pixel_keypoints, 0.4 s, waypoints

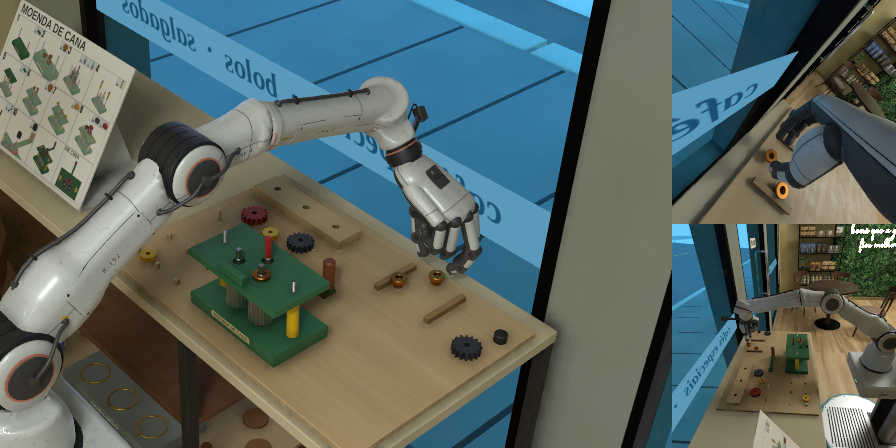R 185 53 1871, -5 82 57, 82 36 -45, 43, tips 21 34 176, 34 98 178, 9 99 178, -14 57 94, -31 55 84. Base. Camera 1176, 5 -82 -57

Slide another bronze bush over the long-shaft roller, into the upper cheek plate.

R607487513588561511612577514t500505500i500492500m500491500r500500500l501501499 B500500500
